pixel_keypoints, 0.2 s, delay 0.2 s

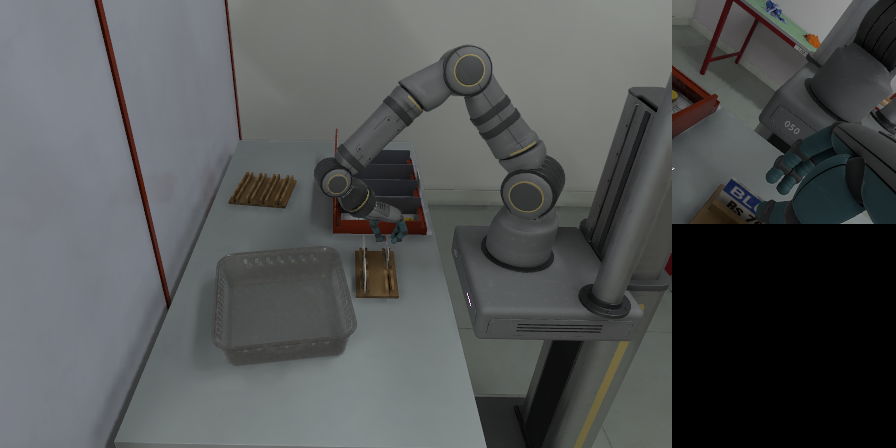R 113 29 1139, 7 70 71, 100 -4 -6, 15, tips 13 26 105, 20 53 106, 6 53 106. Base. Camera 731, 0 -83 -55

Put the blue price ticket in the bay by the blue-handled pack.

R551470515544529514557528514t500502500i500498500m500499500 B500500500
